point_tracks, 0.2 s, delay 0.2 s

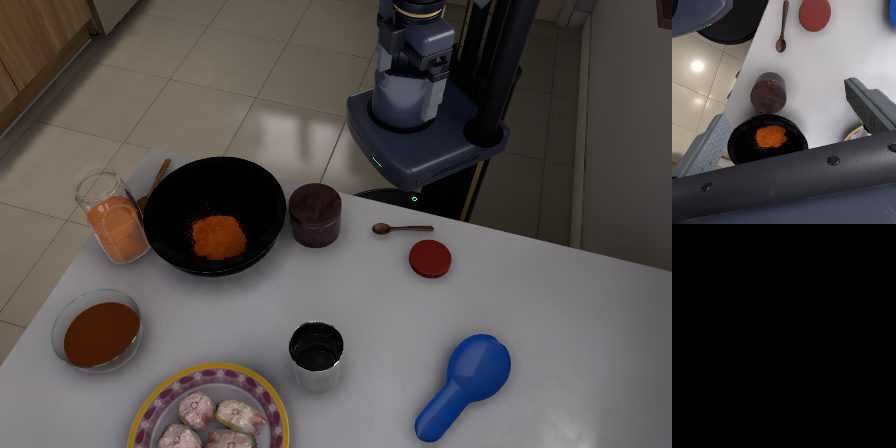R 101 -200 811, -2 59 81, 48 71 -51, 110. Camera 909, 2 -59 -81
0: (415.8, 10.6, 0.714)
1: (381.5, 59.5, 0.844)
2: (430.2, 112.3, 0.778)

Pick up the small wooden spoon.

0: (409.5, 11.7, 0.719)
1: (382.5, 68.1, 0.837)
2: (415.6, 103.5, 0.793)
